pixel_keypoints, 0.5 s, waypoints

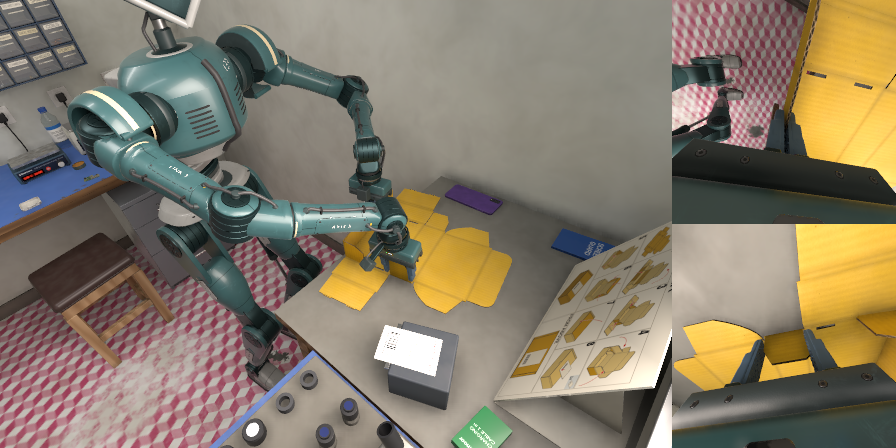R 155 114 906, 23 63 74, -82 -29 49, 54. L 104 -28 1074, 12 77 63, 82 29 -50, 3. Base. Camera 729, -12 -75 -65

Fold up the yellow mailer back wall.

R539516524570567498548561504 L532434502537487505532485501 B500500500
